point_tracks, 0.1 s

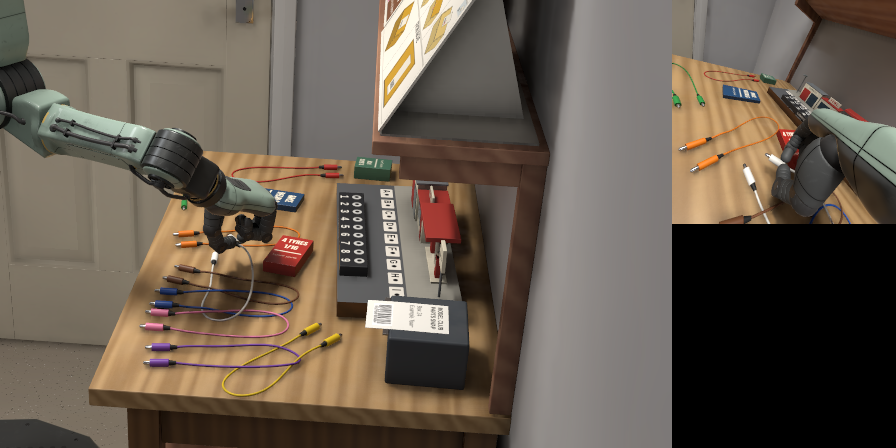R -155 35 1801, -5 78 62, 80 -34 49, 0, tips 22 41 129, 25 65 131, 8 53 79, -13 50 70. Camera 866, 5 -90 -44
0: (238.0, 184.8, 1.726)
1: (233.3, 247.0, 1.796)
2: (243.8, 242.6, 1.806)
3: (0.022, 0.041, 0.129)
4: (0.025, 0.065, 0.131)
5: (0.008, 0.053, 0.079)
6: (-0.013, 0.050, 0.070)

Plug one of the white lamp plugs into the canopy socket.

0: (232.1, 164.8, 1.684)
1: (230.1, 231.9, 1.748)
2: (241.3, 227.9, 1.757)
3: (0.023, 0.046, 0.126)
4: (0.026, 0.060, 0.129)
5: (0.008, 0.053, 0.078)
6: (-0.013, 0.051, 0.069)
